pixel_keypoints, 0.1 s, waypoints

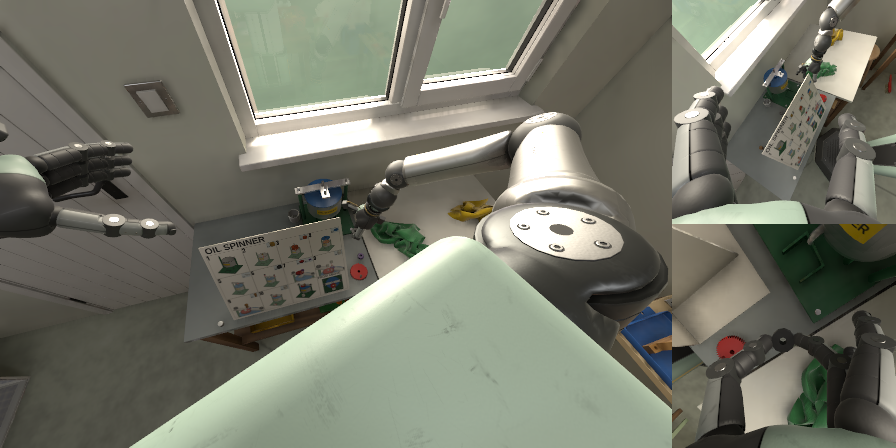R 76 24 850, -27 47 84, 25 -81 53, 22, tips 0 -22 145, 23 81 144, 0 18 147, -23 81 144. L -291 -47 331, 53 -19 83, 65 71 -26, 126, tips 0 76 145, 23 -74 147, 0 -74 147, -23 -74 147. Base. Camera 837, 0 -55 -84

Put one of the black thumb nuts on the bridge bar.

R529460455517492466517483457t500509497i500498501m500486495r500498500 L160465503 B500500500
